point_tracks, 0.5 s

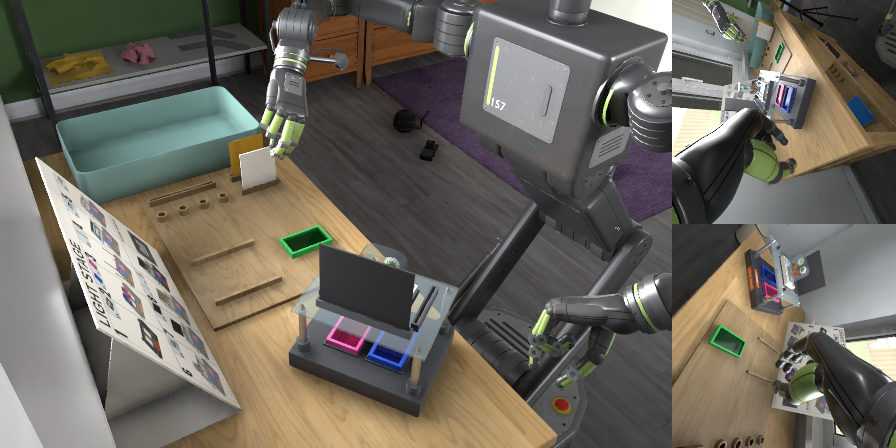R -111 -144 1146, -42 79 45, 28 58 -76, 18, tips 15 31 125, 24 63 126, 7 64 126, -10 41 66, -22 39 59. L 276 188 790, -40 88 26, 65 47 -59, 12, tips 15 -27 124, 15 -66 125, 7 -43 74, -10 -40 66, -21 -39 60. Base. Camera 1567, 1 -79 -62
0: (301.0, 88.8, 1.092)
1: (273.7, 140.9, 1.160)
2: (278.0, 150.8, 1.131)
3: (0.015, 0.031, 0.125)
4: (0.024, 0.063, 0.126)
5: (0.007, 0.064, 0.126)
6: (-0.010, 0.041, 0.066)
7: (-0.022, 0.039, 0.059)
10: (596.4, 289.7, 0.759)
11: (559.8, 376.7, 0.781)
12: (538.2, 361.3, 0.800)
13: (0.015, -0.027, 0.124)
14: (0.015, -0.066, 0.125)
15: (0.007, -0.043, 0.074)
16: (-0.010, -0.040, 0.066)
17: (-0.021, -0.039, 0.060)
base: (0.000, 0.000, 0.000)

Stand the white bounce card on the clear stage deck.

0: (278.6, 76.9, 1.201)
1: (255.9, 128.0, 1.263)
2: (263.1, 136.1, 1.236)
3: (0.015, 0.030, 0.125)
4: (0.024, 0.064, 0.126)
5: (0.006, 0.065, 0.126)
6: (-0.010, 0.040, 0.066)
7: (-0.022, 0.040, 0.059)
10: (596.5, 289.4, 0.760)
11: (560.0, 376.4, 0.781)
12: (538.3, 360.9, 0.800)
14: (0.014, -0.067, 0.125)
16: (-0.010, -0.041, 0.066)
